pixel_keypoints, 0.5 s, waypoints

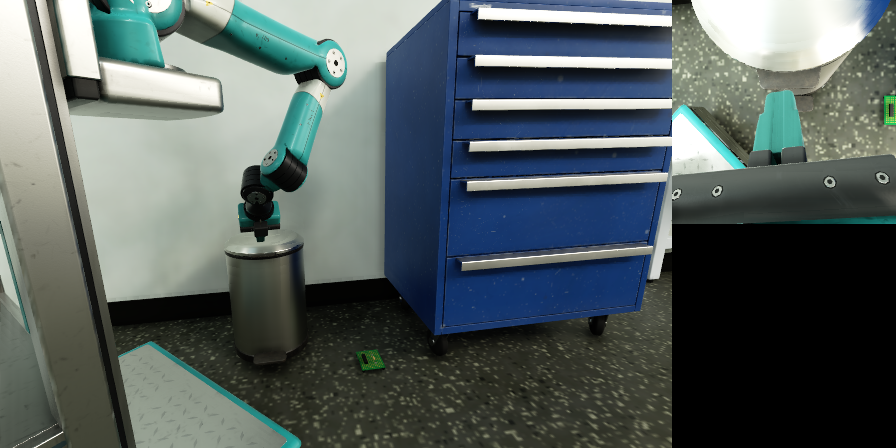R -199 25 845, -17 58 80, 96 -9 26, 0. Camera 636, -3 -97 -22

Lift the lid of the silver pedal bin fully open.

R423501506418541503429539505
